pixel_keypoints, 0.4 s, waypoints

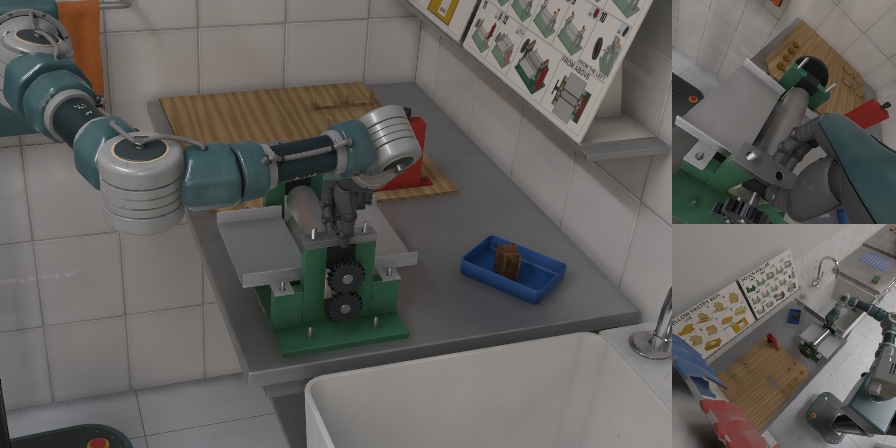R 5 12 1400, -6 86 50, -34 -49 80, 21, tips 15 28 125, 23 64 125, 6 64 125, -10 43 56, -22 42 50. Base. Camera 1739, 6 -86 -51

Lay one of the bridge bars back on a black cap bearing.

R508402500507523498497499502t500496500i500504500m500504500r500500500l500500500 B500500500
